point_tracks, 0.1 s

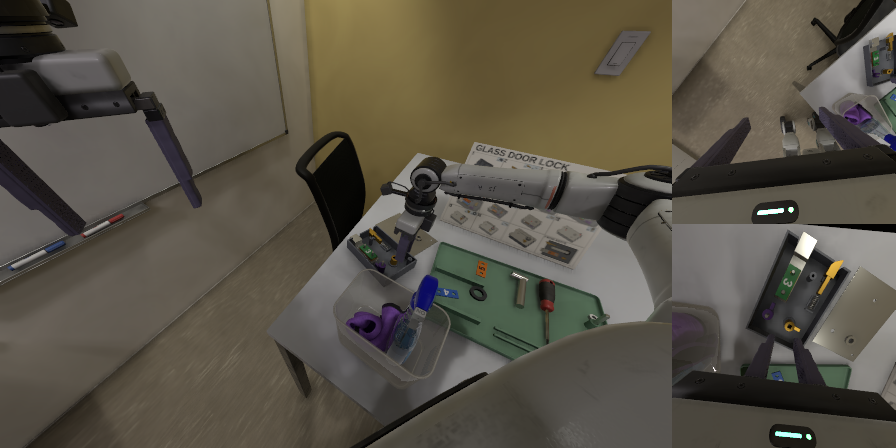R 197 83 656, 0 73 69, 61 -55 58, 36. L -266 -20 300, 0 73 68, 92 -27 29, 128. Base. Head -23 43. Camera 597, 0 -73 -68
0: (412.3, 221.4, 0.574)
1: (398.2, 257.6, 0.640)
2: (406.6, 245.7, 0.672)
10: (61.1, 111.8, 0.218)
11: (196.7, 195.0, 0.321)
12: (66.0, 222.8, 0.279)
base: (0.000, 0.000, 0.000)
head: (-0.401, 0.750)

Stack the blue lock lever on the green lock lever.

0: (435.8, 230.5, 0.551)
1: (420.7, 268.2, 0.614)
2: (424.6, 254.0, 0.651)
10: (61.0, 111.8, 0.218)
11: (196.6, 195.1, 0.321)
12: (65.8, 222.8, 0.279)
